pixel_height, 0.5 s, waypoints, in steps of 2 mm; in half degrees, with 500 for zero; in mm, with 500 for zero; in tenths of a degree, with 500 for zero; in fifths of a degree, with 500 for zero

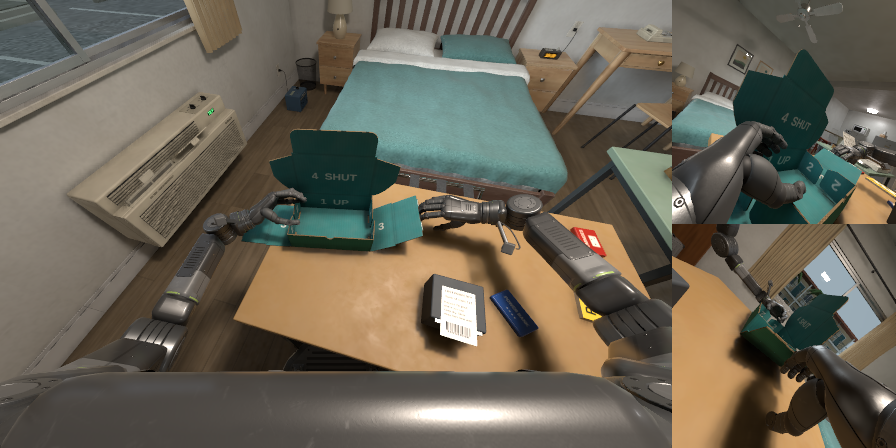R 283 561 396, -45 85 25, -85 -50 15, 59, tips 15 10 125, 21 84 126, 4 84 125, -12 85 122, -27 87 109. L -111 518 407, 96 24 -14, -23 41 -88, 56, tips 23 -15 125, 21 -85 125, 4 -86 125, -12 -87 121, -23 -87 109. Base. Head 0 54. Camera 1410, 0 82 57, 100 0 0

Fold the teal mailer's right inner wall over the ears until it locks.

R416208456500500500501t500499500i500500500m500499500r500500500l500501500 L298212442500500500507t492507500i500501500m500500500r500500500l496499500 B500500500
